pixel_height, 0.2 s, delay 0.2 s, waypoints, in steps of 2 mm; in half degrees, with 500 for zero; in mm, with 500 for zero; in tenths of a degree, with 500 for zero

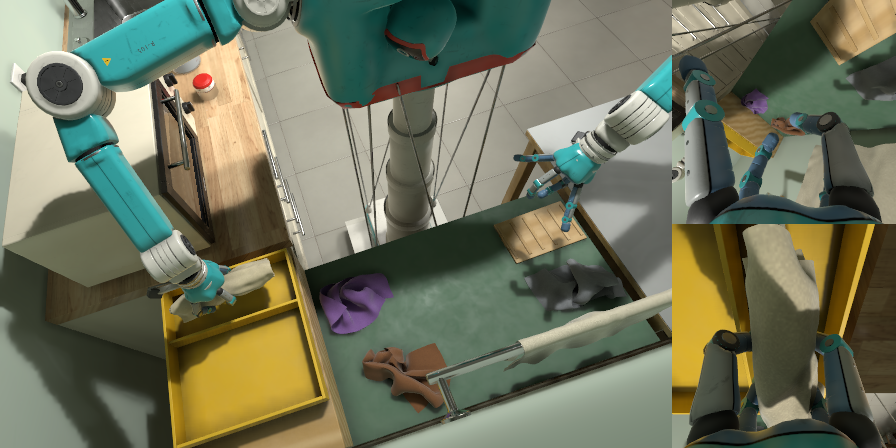R -358 790 264, 1 100 0, 47 0 88, 40, tips 0 -31 123, 23 0 122, 0 23 122, -23 0 123. L 321 767 446, -54 82 -16, 77 57 29, 22, tips 0 18 123, 92 0 112, 0 -17 123, -90 0 114. Base. Camera 1773, -12 88 46, 99 14 0

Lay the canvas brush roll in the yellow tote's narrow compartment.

R222298477500502500499t500500498i500500500m500500500r501500499 L537193503500500501501t500501500i504500496m500500500r497500497 B501500500
